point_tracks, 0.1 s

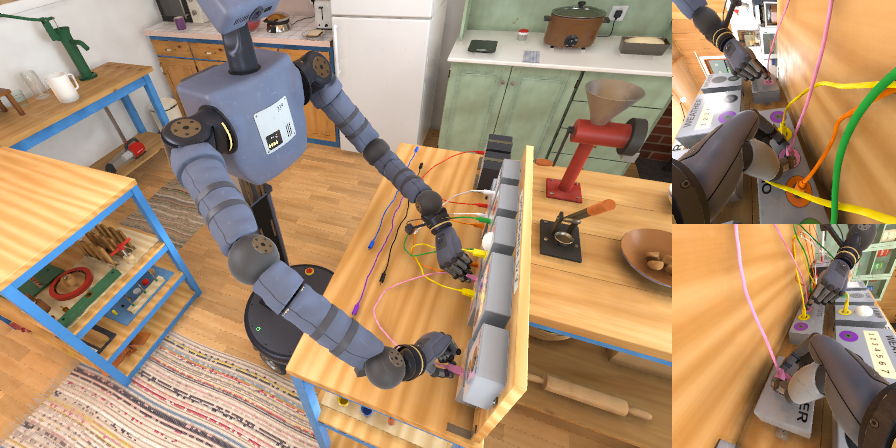R 254 318 756, 72 63 29, 33 -68 65, 2, tips 19 35 123, 16 60 125, 7 45 63, -11 43 56, -22 42 51. L 356 139 924, 75 65 14, 40 -61 68, 4, tips 17 -33 124, 17 -58 126, 7 -45 63, -10 -43 56, -22 -41 51. Base. Camera 1691, -7 -71 -70
0: (414.6, 337.7, 0.721)
1: (449.3, 371.6, 0.749)
2: (450.4, 362.0, 0.764)
3: (0.019, 0.035, 0.123)
4: (0.016, 0.060, 0.125)
5: (0.007, 0.045, 0.063)
6: (-0.011, 0.043, 0.056)
7: (-0.022, 0.042, 0.051)
10: (435.1, 245.9, 0.907)
11: (467.2, 271.2, 0.932)
12: (466.0, 277.4, 0.916)
13: (0.017, -0.033, 0.124)
14: (0.017, -0.058, 0.126)
15: (0.007, -0.045, 0.063)
16: (-0.010, -0.043, 0.056)
17: (-0.022, -0.041, 0.051)
base: (0.000, 0.000, 0.000)

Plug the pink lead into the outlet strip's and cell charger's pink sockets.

0: (420.3, 341.0, 0.718)
1: (455.1, 374.5, 0.746)
2: (456.0, 365.8, 0.759)
3: (0.020, 0.072, 0.104)
4: (0.024, 0.022, 0.103)
6: (-0.010, 0.042, 0.056)
10: (439.4, 247.2, 0.907)
11: (471.4, 272.7, 0.930)
12: (470.4, 278.0, 0.917)
13: (0.019, -0.064, 0.110)
14: (0.022, -0.028, 0.110)
17: (-0.021, -0.041, 0.051)
